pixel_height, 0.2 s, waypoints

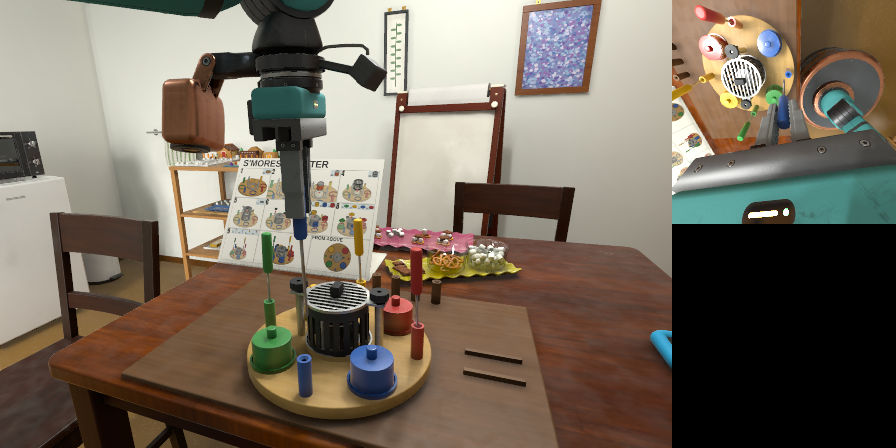R -45 89 408, 0 100 1, -19 1 -98, 15. Camera 359, -1 27 96, 100 3 0

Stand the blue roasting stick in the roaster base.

R293222251500500500494
